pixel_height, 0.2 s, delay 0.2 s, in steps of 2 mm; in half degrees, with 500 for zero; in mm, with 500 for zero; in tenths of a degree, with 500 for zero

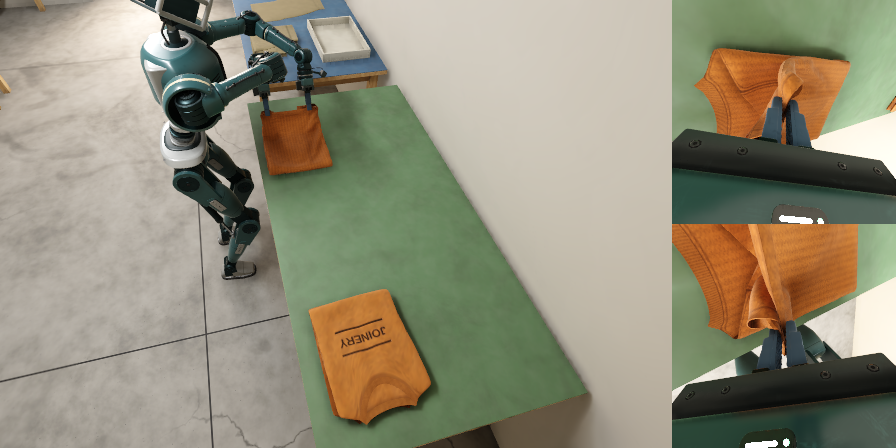R -265 1022 1373, 13 87 -48, 22 -50 -84, 8. L -85 1019 1418, 12 86 -49, 20 -51 -84, 7. Base. Camera 1943, 3 80 60, 100 -3 0

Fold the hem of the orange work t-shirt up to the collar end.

R267118439495499499501 L308113440494500499501 B500500500
